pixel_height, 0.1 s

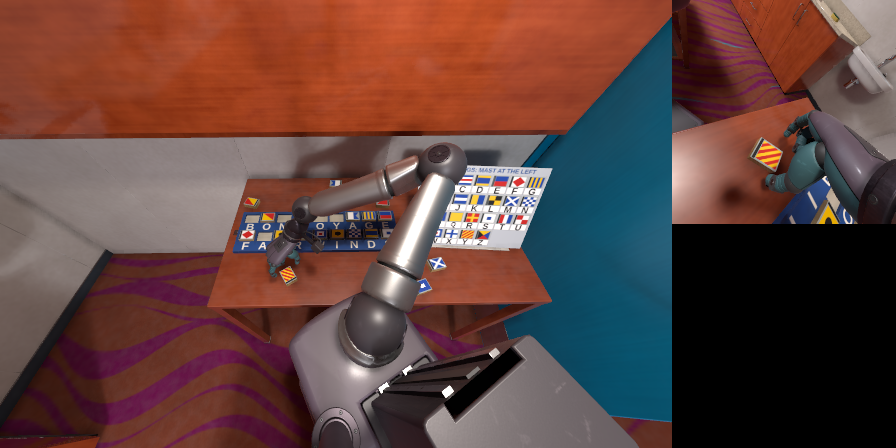R -166 686 323, 1 100 0, -82 1 -58, 45, tips 15 6 124, 15 88 125, 7 43 74, -10 40 66, -22 39 60. Base. Camera 747, 0 81 59, 100 0 0

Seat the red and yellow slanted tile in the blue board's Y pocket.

R286270050500504501501t499500500m500500500r500500500l500500500 B500500500
